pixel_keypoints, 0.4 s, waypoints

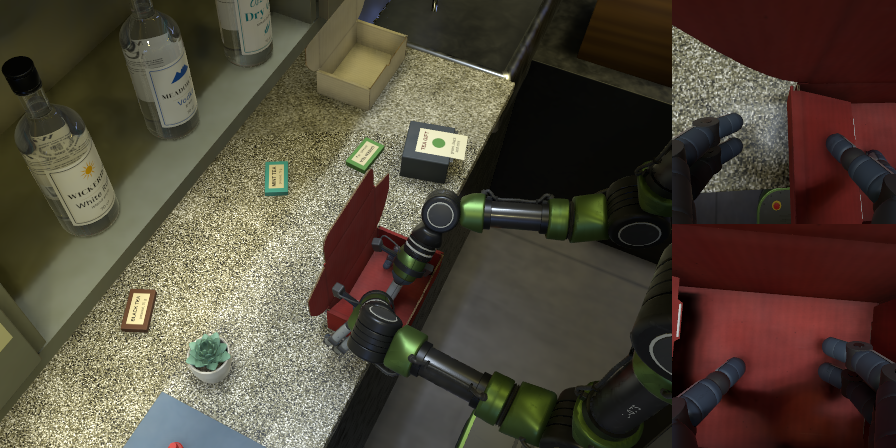R 109 125 1463, -31 42 85, 31 -80 51, 63, tips 0 -42 145, 12 40 147, -12 36 146. L 20 198 1349, -37 30 88, 56 -68 47, 70, tips 0 45 145, 12 -42 147, -12 -43 147. Base. Camera 1287, 0 -58 -82

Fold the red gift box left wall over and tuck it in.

R573559505545616504556563506t500495501i500501500m500507502 L537636513517625508496674509t500500500i500502500m500502500 B500500500
